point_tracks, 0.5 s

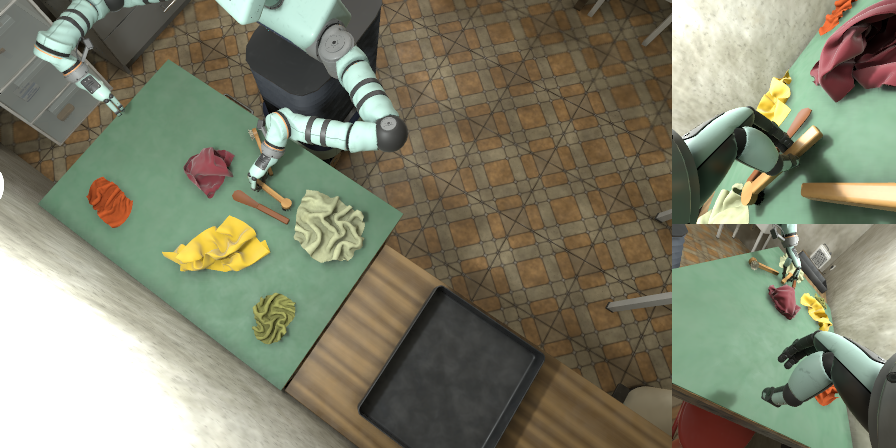R -644 -347 1285, 1 25 97, 70 69 -18, 40, tips 13 13 105, 18 66 105, 3 66 105. L -222 -119 1290, -8 47 88, 57 -70 43, 11, tips 11 -26 105, 16 -48 106, 4 -50 105. Base. Camera 1245, -1 -25 -97
0: (91.0, 80.3, 1.168)
1: (107.1, 96.8, 1.290)
2: (119.9, 110.0, 1.279)
3: (0.013, 0.013, 0.105)
4: (0.018, 0.066, 0.105)
5: (0.003, 0.066, 0.105)
10: (255.6, 157.5, 1.185)
11: (262.3, 178.8, 1.297)
12: (255.6, 185.7, 1.284)
13: (0.011, -0.026, 0.105)
14: (0.016, -0.048, 0.106)
15: (0.004, -0.050, 0.105)
base: (0.000, 0.000, 0.000)

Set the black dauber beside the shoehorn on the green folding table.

0: (91.0, 80.3, 1.168)
1: (107.1, 96.7, 1.290)
2: (119.9, 110.0, 1.279)
10: (255.6, 157.4, 1.185)
11: (263.1, 177.9, 1.298)
12: (254.8, 186.4, 1.282)
13: (0.011, -0.021, 0.105)
14: (0.016, -0.051, 0.106)
15: (0.004, -0.054, 0.105)
